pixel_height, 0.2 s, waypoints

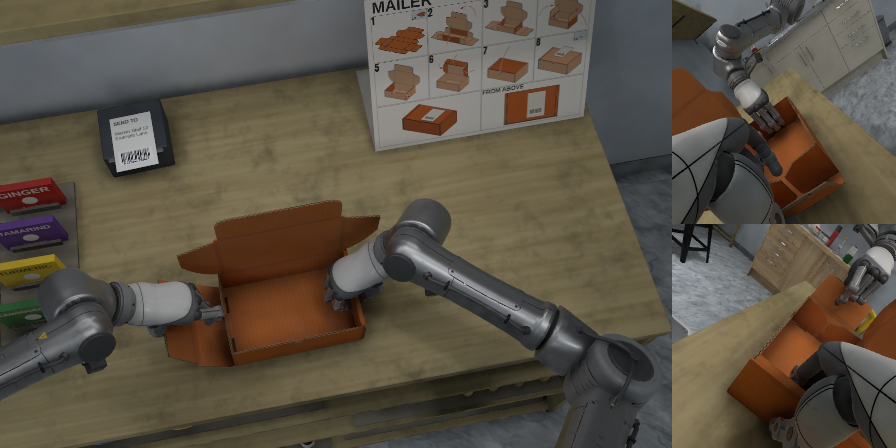R 28 1271 422, 0 100 1, -96 0 -29, 3, tips 18 44 131, 23 64 133, 7 63 133, -11 63 131. L -239 1203 354, 14 99 4, -96 14 -25, 28, tips 15 -20 122, 17 -81 123, 7 -47 80, -10 -43 71. Base. Camera 1298, 0 91 41, 100 0 0

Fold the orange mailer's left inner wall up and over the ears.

R354299024500500500497t502523490i499485494m499494498r500496498 L212318109500500500497t501497500i500500500m500500500r500500500
